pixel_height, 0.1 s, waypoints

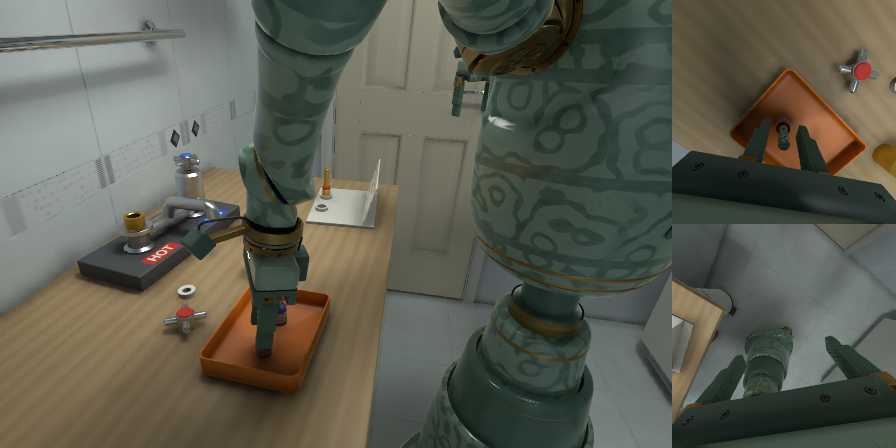R 361 206 1094, 0 100 0, 81 0 58, 110. L -83 359 410, -13 99 -4, -30 0 95, 36. Base. Camera 409, 2 45 89, 100 -3 0

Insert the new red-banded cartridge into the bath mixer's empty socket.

R471108203 L260308079500499501500 B501501500
